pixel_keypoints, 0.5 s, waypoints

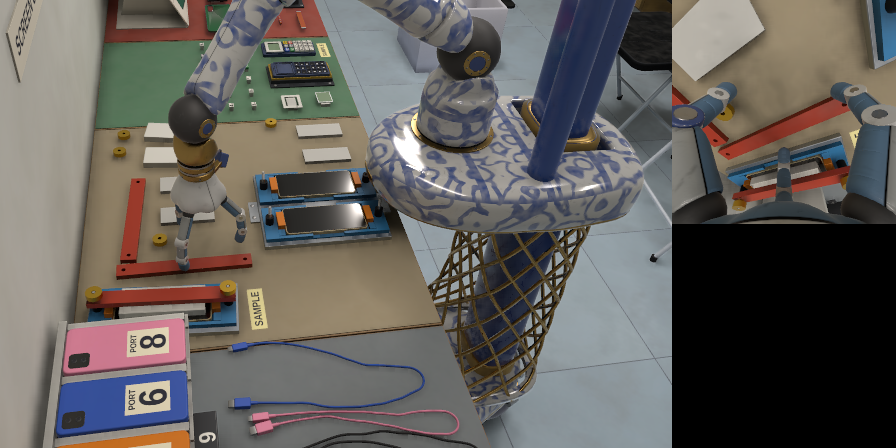R -238 26 1245, -7 75 66, 66 53 -53, 115, tips 0 -66 147, 56 32 147, -57 33 147. Base. Camera 892, 7 -75 -66

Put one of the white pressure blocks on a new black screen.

R357418524347470520377524524t500512500i490495500m509495500 B500500500
